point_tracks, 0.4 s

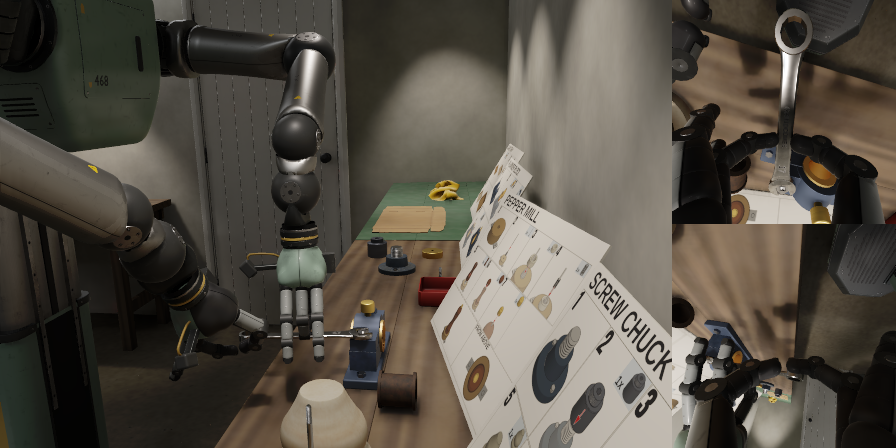R -142 191 817, 35 68 65, -94 26 23, 4, tips 0 -12 129, 23 102 129, 0 10 130, -23 101 131. L -47 178 880, 6 99 15, 1 -15 99, 11, tips 0 16 129, 23 -78 145, 0 -13 132, -23 -78 145. Base. Camera 435, -4 -98 -21
0: (199.3, 304.1, 0.739)
1: (247.4, 349.0, 0.815)
2: (232.8, 352.3, 0.820)
3: (0.000, -0.012, 0.129)
4: (0.023, 0.102, 0.129)
5: (0.000, 0.010, 0.130)
6: (-0.023, 0.101, 0.131)
10: (300.3, 260.6, 0.863)
11: (306.2, 330.1, 0.896)
12: (305.0, 336.9, 0.865)
13: (0.000, 0.016, 0.129)
14: (0.023, -0.078, 0.145)
15: (0.000, -0.013, 0.132)
16: (-0.023, -0.078, 0.145)
base: (0.000, 0.000, 0.000)

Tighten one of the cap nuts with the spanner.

0: (203.6, 304.2, 0.768)
1: (250.3, 346.9, 0.843)
2: (236.5, 350.2, 0.849)
4: (0.023, 0.103, 0.129)
6: (-0.023, 0.104, 0.128)
10: (300.2, 260.3, 0.864)
11: (305.9, 330.8, 0.892)
12: (305.2, 335.1, 0.872)
13: (0.000, 0.008, 0.124)
15: (0.000, 0.003, 0.123)
16: (-0.023, -0.077, 0.145)
